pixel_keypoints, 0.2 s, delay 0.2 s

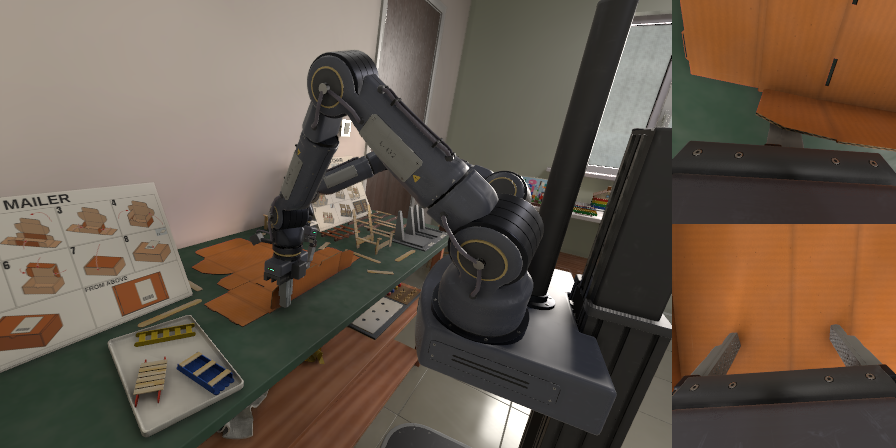R -144 116 1055, -25 97 -1, -87 -22 43, 110. L -124 188 810, -9 95 31, 48 -23 85, 0. Base. Camera 461, 9 -95 -30

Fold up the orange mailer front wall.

R463503501473566499437549503 L452530581453590580447596574 B500500500
